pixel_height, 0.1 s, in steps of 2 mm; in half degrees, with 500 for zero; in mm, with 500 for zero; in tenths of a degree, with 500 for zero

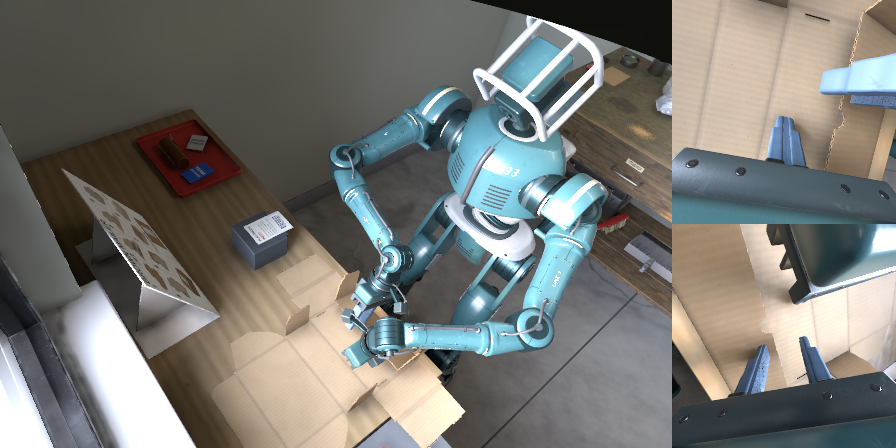R 166 1064 647, -34 90 -28, -70 -44 -57, 40. L 159 1090 571, -23 94 26, 78 1 63, 0. Base. Camera 1957, 8 74 67, 99 -11 0

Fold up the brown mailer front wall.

R354324438500500500502 L352355428501500498500 B500500500
